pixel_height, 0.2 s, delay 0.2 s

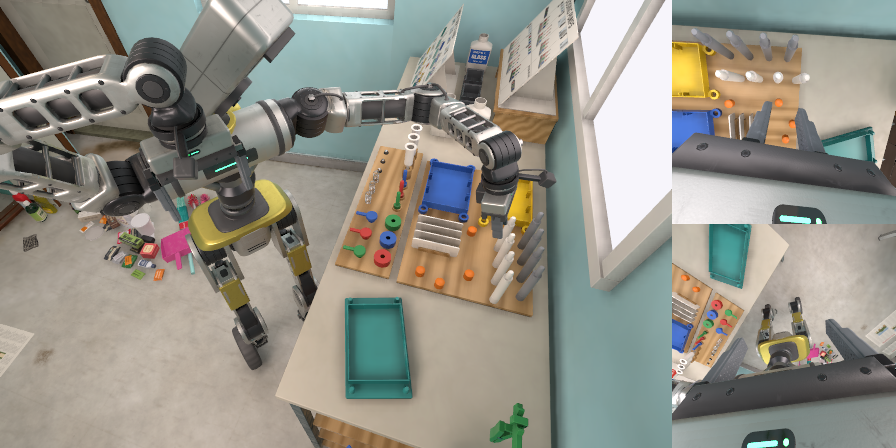R -216 430 403, 0 100 0, -85 0 -52, 110. L 344 681 519, 25 96 -14, -48 0 -88, 34. Base. Camera 929, -3 78 62, 100 4 0

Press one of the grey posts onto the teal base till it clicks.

R210195499 L535249216500500499500 B500500500
